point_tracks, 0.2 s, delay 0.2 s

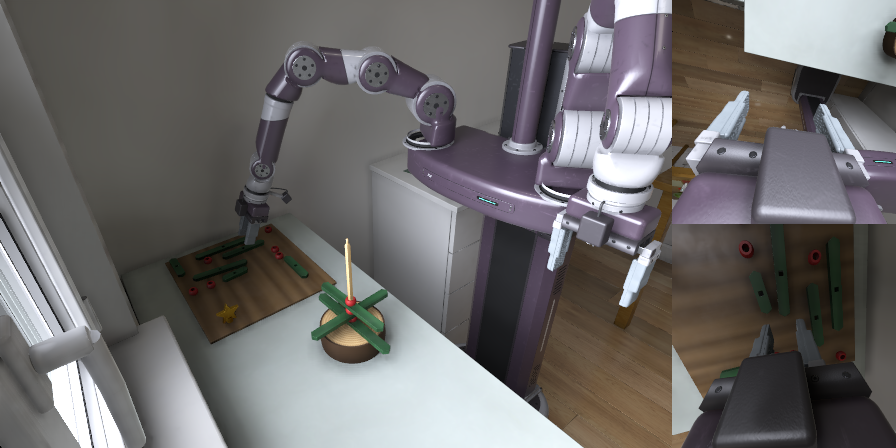R -252 33 1209, -28 83 48, -53 -55 64, 34. L 367 76 616, 6 85 52, -58 -39 72, 94. Base. Camera 1529, -6 -85 -52
0: (254.0, 198.3, 1.152)
1: (249.9, 240.3, 1.192)
2: (242.1, 229.3, 1.227)
10: (612.8, 202.6, 0.553)
11: (552.6, 257.9, 0.656)
12: (632.5, 296.1, 0.575)
base: (0.000, 0.000, 0.000)

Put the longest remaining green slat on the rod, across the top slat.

0: (247.1, 195.2, 1.226)
1: (244.0, 235.7, 1.260)
2: (237.2, 226.4, 1.297)
10: (612.6, 202.5, 0.554)
11: (552.6, 257.8, 0.657)
12: (632.5, 296.0, 0.575)
